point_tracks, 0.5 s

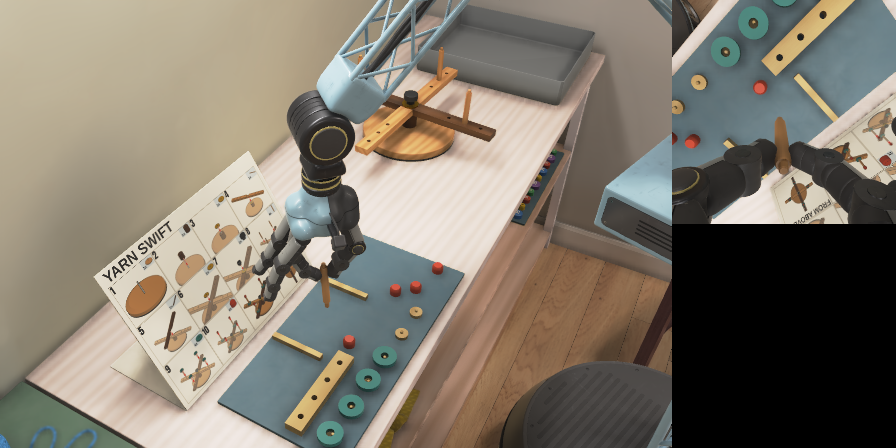R -21 75 1171, 0 76 65, -97 15 -17, 6, tips 0 -17 175, 30 95 176, 0 12 177, -30 103 173. Base. Camera 1006, -1 -76 -65
0: (321.2, 212.5, 1.092)
1: (329.9, 266.6, 1.173)
2: (314.8, 269.2, 1.168)
3: (0.000, -0.017, 0.175)
4: (0.030, 0.095, 0.176)
5: (0.000, 0.012, 0.177)
6: (-0.030, 0.103, 0.173)
base: (0.000, 0.000, 0.000)

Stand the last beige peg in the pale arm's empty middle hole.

0: (337.8, 160.6, 1.179)
1: (343.6, 214.4, 1.259)
2: (332.7, 216.1, 1.256)
3: (0.000, 0.008, 0.162)
4: (0.030, 0.094, 0.177)
5: (0.000, -0.027, 0.153)
6: (-0.030, 0.108, 0.169)
